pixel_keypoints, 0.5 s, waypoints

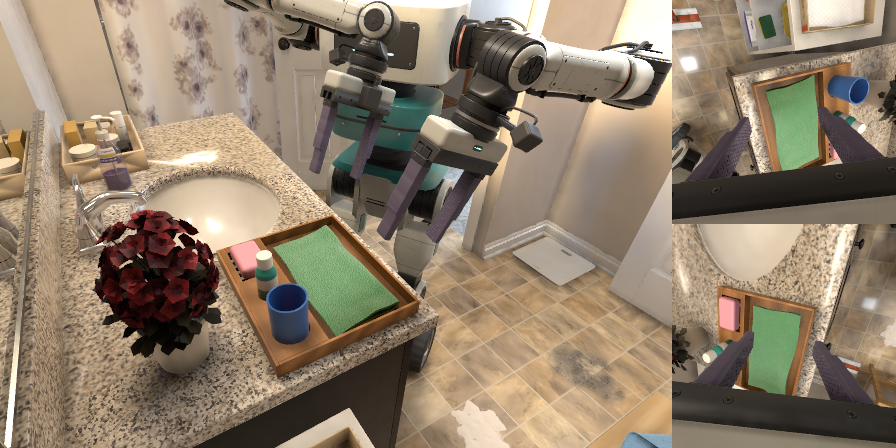R 2 -104 774, -28 91 30, 80 5 60, 85. L 115 10 614, -39 81 44, -80 -6 -60, 96. Base. Camera 514, 0 -82 -57

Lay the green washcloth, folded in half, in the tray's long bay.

R524306493479393486529409498 L624383488554486486608495492 B500500500
